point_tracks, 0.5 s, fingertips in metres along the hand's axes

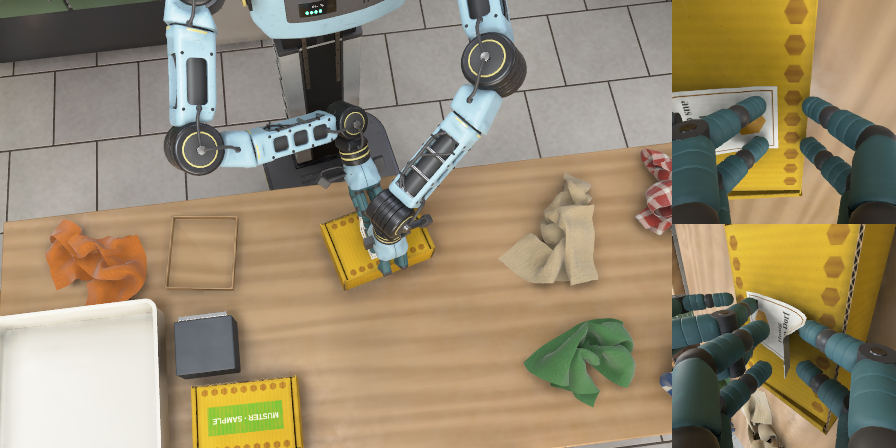R 77 -18 1394, 26 84 48, -24 -42 87, 21, tips 19 -18 131, 19 19 130, -19 18 131, -19 -18 131. L 104 64 1378, 3 38 93, 35 86 -36, 26, tips 19 21 131, 19 -21 131, -19 -21 131, -19 21 131. Base. Camera 1411, -2 -33 -94
0: (357.5, 164.4, 1.336)
1: (374.2, 218.5, 1.376)
2: (368.6, 210.5, 1.411)
3 thumb: (0.019, -0.018, 0.131)
4 index: (0.019, 0.019, 0.130)
5 middle: (-0.019, 0.018, 0.131)
6 ring: (-0.019, -0.018, 0.131)
10: (387.2, 232.6, 1.267)
11: (389.0, 263.2, 1.370)
12: (380.6, 243.9, 1.387)
13 thumb: (0.019, 0.021, 0.131)
14 index: (0.019, -0.021, 0.131)
15 middle: (-0.019, -0.021, 0.131)
16 ring: (-0.019, 0.021, 0.131)
base: (0.000, 0.000, 0.000)

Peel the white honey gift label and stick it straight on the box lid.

0: (355.5, 161.3, 1.338)
1: (371.8, 215.4, 1.378)
2: (366.3, 207.5, 1.414)
4 index: (0.019, 0.018, 0.131)
10: (387.0, 233.1, 1.275)
11: (389.4, 264.7, 1.376)
12: (380.4, 244.0, 1.394)
14 index: (0.019, -0.025, 0.133)
15 middle: (-0.019, -0.025, 0.133)
